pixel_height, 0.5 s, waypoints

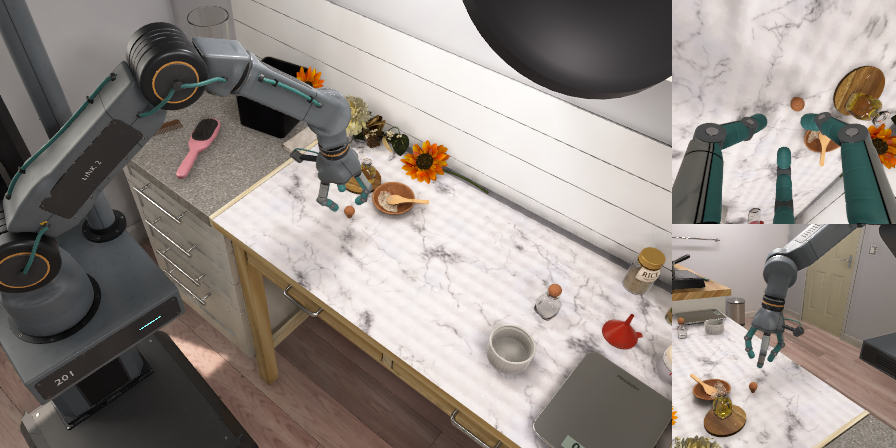R 16 904 901, 14 99 10, 73 -17 66, 45, tips 0 -31 147, 26 15 147, -26 15 147. Camera 1002, 0 74 67, 100 0 0

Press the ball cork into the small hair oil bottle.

R346196070501500499501t500500500i500500500m500500500
